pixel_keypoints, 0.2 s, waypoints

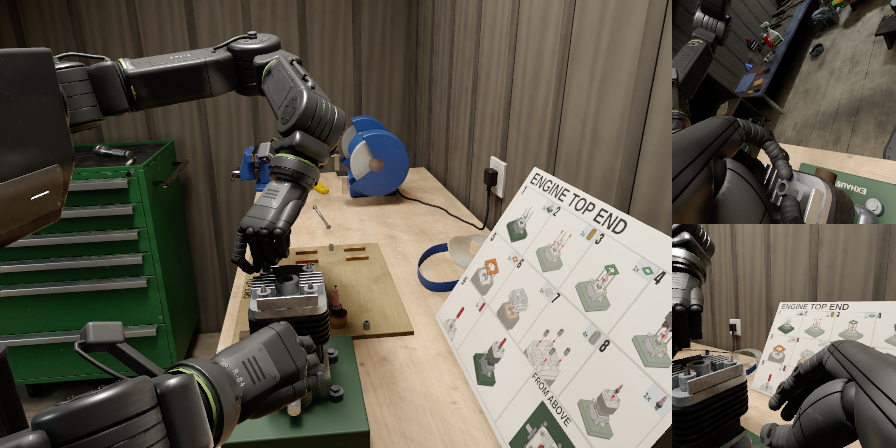R -63 130 476, -2 31 95, 85 -49 18, 11, tips 13 27 105, 18 51 105, 3 51 105, -10 52 102, -23 53 92. L -89 61 628, 4 93 36, 56 -32 77, 6, tips 14 -25 90, 20 -50 92, 6 -38 53, -8 -35 47, -18 -35 43. Base. Camera 462, -4 -94 -35

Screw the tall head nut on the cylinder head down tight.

R418684502421709501449683501i500501500m500500500r500500500l500500500 L423434503433560508430576495t500500500i497496500m500501506r500501505l500501503 B500500500
